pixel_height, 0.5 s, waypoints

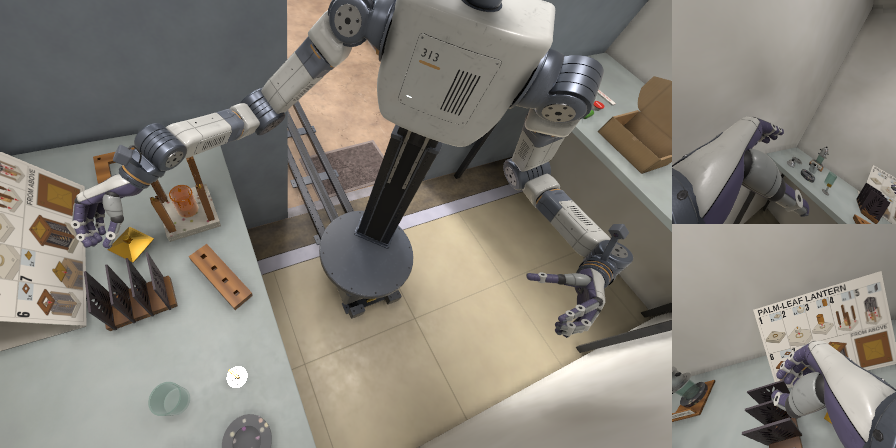R -394 630 311, -3 61 -79, -100 -1 3, 17, tips 15 31 124, 21 63 125, 4 63 125, -13 63 121, -28 65 110. L 505 598 221, -98 19 -6, 2 40 92, 96, tips 15 12 123, 21 -106 124, 4 -106 125, -13 -107 122, -28 -104 102. Base. Camera 855, 10 85 52, 99 -12 0

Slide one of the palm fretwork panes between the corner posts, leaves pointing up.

R075271202494450503501t500500500i500500500m500500500l500500500 L546297256 B500500500
